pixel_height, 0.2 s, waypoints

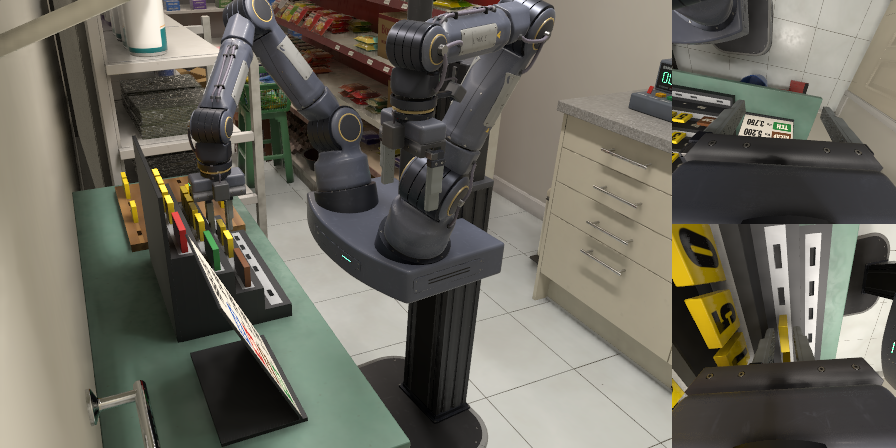R -248 605 1197, 0 100 0, 92 0 39, 26. L 117 393 911, 0 100 0, 49 0 -87, 110. Base. Camera 724, 0 45 89, 100 0 0

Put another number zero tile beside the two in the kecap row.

R220223123500500500500 L407188331500500500500 B500500500
